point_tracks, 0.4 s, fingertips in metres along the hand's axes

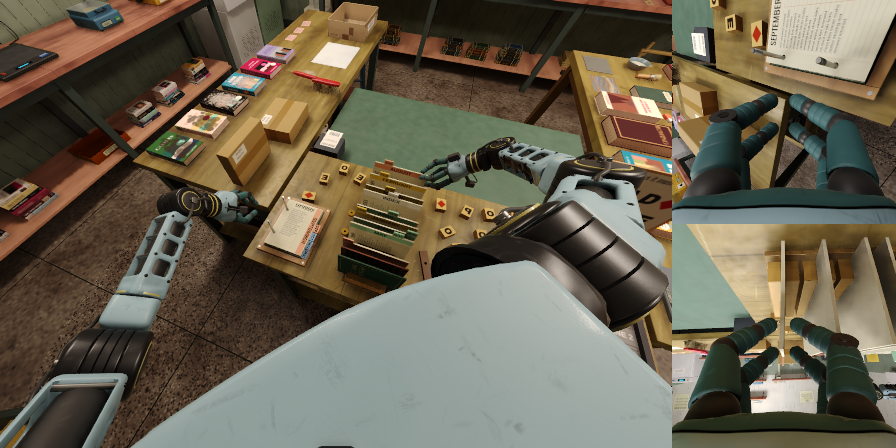R 316 -162 781, -67 15 73, -36 79 -49, 12, tips 19 -15 131, 19 14 131, -19 14 131, -19 -14 131. L -275 -53 711, 33 -4 94, -14 99 9, 11, tips 19 13 131, 19 -14 131, -19 -14 131, -19 14 131. Base. Head -30 60. Camera 738, 0 -50 -87
0: (462.9, 164.9, 0.694)
1: (426.3, 173.4, 0.789)
2: (424.8, 179.8, 0.773)
3 thumb: (0.019, -0.015, 0.131)
4 index: (0.019, 0.014, 0.131)
5 middle: (-0.019, 0.014, 0.131)
6 ring: (-0.019, -0.014, 0.131)
10: (217.1, 204.9, 0.598)
11: (247.8, 211.0, 0.713)
12: (248.8, 201.3, 0.710)
13 thumb: (0.019, 0.013, 0.131)
14 index: (0.019, -0.014, 0.131)
15 middle: (-0.019, -0.014, 0.131)
16 ring: (-0.019, 0.014, 0.131)
base: (0.000, 0.000, 0.000)
head: (-0.524, 1.047)

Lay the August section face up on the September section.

0: (457.5, 165.2, 0.706)
1: (422.1, 174.0, 0.801)
2: (420.6, 180.1, 0.784)
3 thumb: (0.019, -0.014, 0.131)
10: (217.1, 204.9, 0.598)
11: (247.8, 211.1, 0.713)
12: (248.8, 201.3, 0.710)
13 thumb: (0.019, 0.014, 0.131)
